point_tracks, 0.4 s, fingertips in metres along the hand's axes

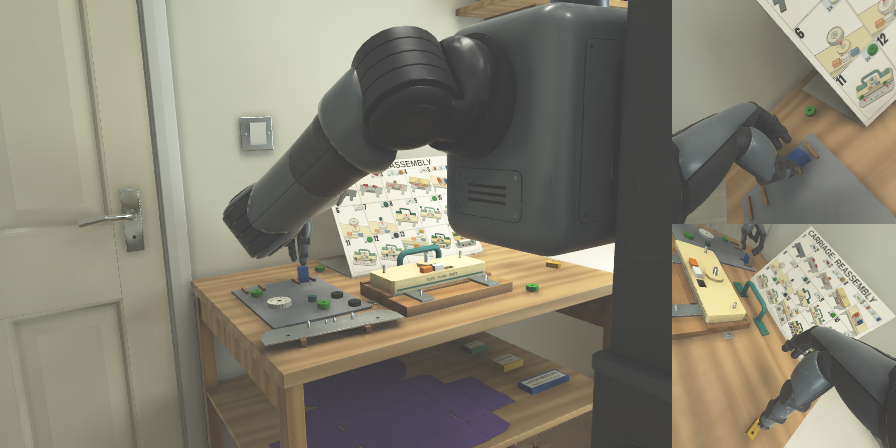R 464 -13 1247, 5 98 18, -87 -5 50, 96, tips 16 -9 123, 29 103 124, 6 103 125, -18 103 121. L -82 76 1207, 3 98 19, 30 17 -94, 28, tips 17 -25 123, 26 -69 125, 6 -69 125, -13 -40 66. Base. Camera 356, -4 -98 -18
0: (528.9, 167.6, 1.225)
1: (553.9, 218.6, 1.218)
2: (503.3, 216.6, 1.275)
3 thumb: (0.016, -0.009, 0.123)
4 index: (0.029, 0.103, 0.124)
5 middle: (0.006, 0.103, 0.125)
6 ring: (-0.018, 0.103, 0.121)
10: (297.2, 204.5, 1.185)
11: (302.1, 257.8, 1.185)
12: (297.2, 253.2, 1.230)
13 thumb: (0.017, -0.025, 0.123)
14 index: (0.026, -0.069, 0.125)
15 middle: (0.006, -0.069, 0.125)
16 ring: (-0.013, -0.040, 0.066)
base: (0.000, 0.000, 0.000)

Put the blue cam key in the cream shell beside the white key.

0: (528.9, 167.7, 1.225)
1: (553.7, 218.8, 1.218)
2: (503.4, 216.7, 1.275)
5 middle: (0.006, 0.103, 0.124)
6 ring: (-0.017, 0.104, 0.121)
10: (299.1, 212.9, 1.190)
11: (303.6, 266.0, 1.189)
12: (298.8, 261.2, 1.234)
14 index: (0.025, -0.068, 0.125)
